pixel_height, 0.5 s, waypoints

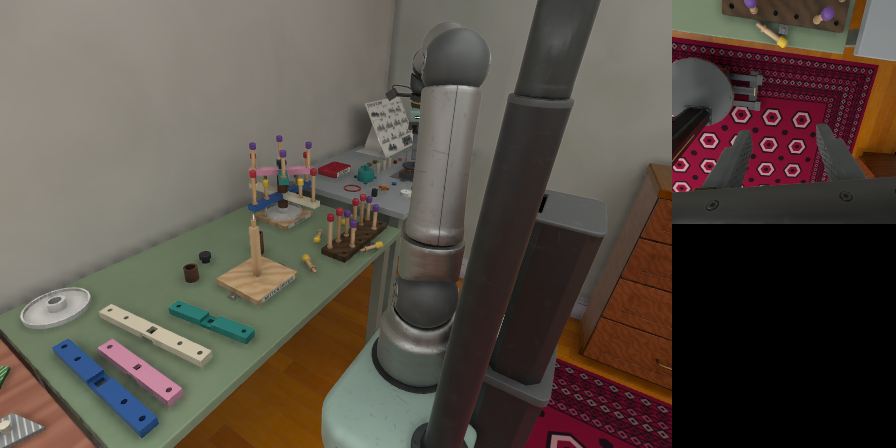R 235 267 968, 4 100 8, 36 -9 93, 59. Base. Camera 618, 2 46 89, 100 -4 0

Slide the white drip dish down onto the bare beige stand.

R348166298520437486500 B500500500
